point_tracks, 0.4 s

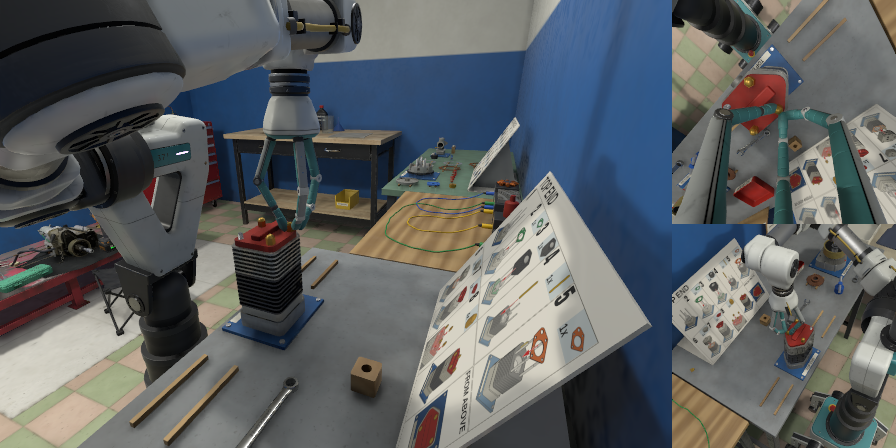R -67 0 575, 0 94 35, 99 4 -12, 5, tips 0 -18 201, 1 6 198, -2 0 196. Camera 392, -2 -93 -36
0: (291.7, 151.3, 0.533)
1: (287.9, 222.9, 0.576)
2: (302.1, 223.5, 0.573)
3: (0.000, -0.018, 0.201)
4: (0.001, 0.006, 0.198)
5: (-0.002, 0.000, 0.196)

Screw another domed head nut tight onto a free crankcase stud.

0: (296.7, 151.6, 0.539)
1: (293.5, 222.3, 0.583)
2: (307.1, 222.8, 0.580)
3: (0.000, 0.005, 0.194)
4: (-0.009, -0.005, 0.192)
5: (0.009, -0.005, 0.192)
